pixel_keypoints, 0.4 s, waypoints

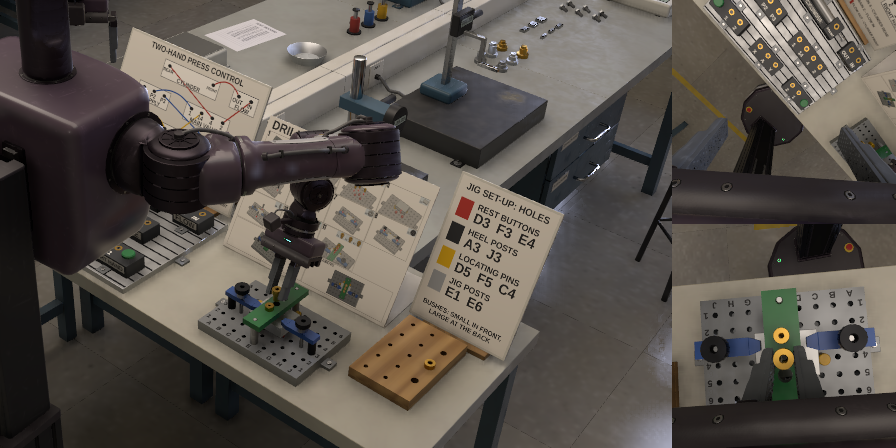R -110 127 1865, -31 92 24, -80 -39 45, 19. L -479 -317 1842, -8 82 57, 99 -1 16, 110. Base. Camera 1274, 8 -82 -57

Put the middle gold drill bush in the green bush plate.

R462513501447603501436594498 L241156499280247499209246499 B500500500
